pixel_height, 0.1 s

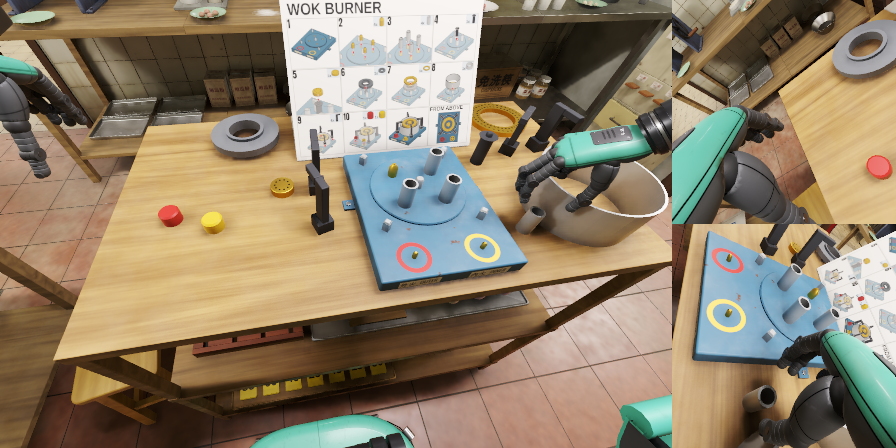R 369 343 338, 0 100 -1, -94 0 35, 58, tips 15 10 125, 23 83 125, 6 83 125, -10 40 66, -21 39 60. L -374 246 338, 0 100 0, 18 0 -98, 96, tips 15 12 123, 21 -106 124, 4 -106 125, -13 -107 122, -28 -104 102. Base. Head -10 42. Camera 425, 2 78 63, 100 -3 0

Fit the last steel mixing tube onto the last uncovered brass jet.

R545201075500500500493t500505500i500495500m500495500l500500500 L058140178 B500500500
